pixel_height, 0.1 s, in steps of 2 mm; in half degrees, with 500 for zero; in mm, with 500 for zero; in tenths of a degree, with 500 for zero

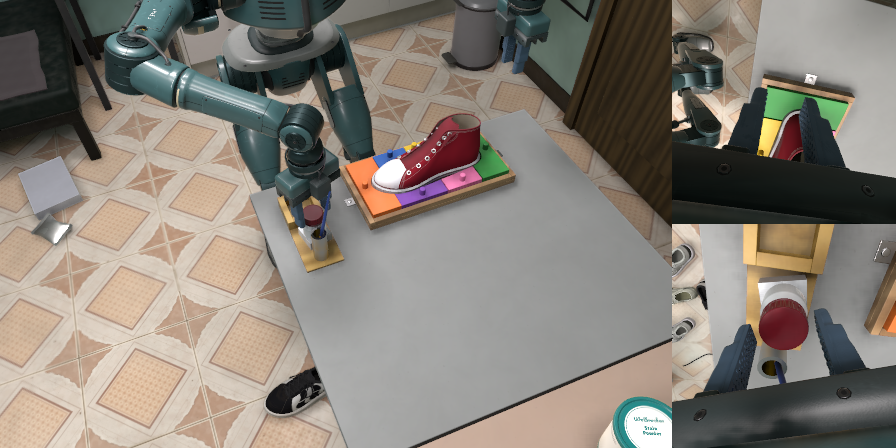R -91 836 715, 0 100 -1, 75 0 66, 52. L 317 725 1000, 0 100 1, 35 1 -94, 30. Base. Camera 1647, -4 77 63, 100 6 0

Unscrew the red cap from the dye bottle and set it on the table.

R312211405500500500460 B500500500
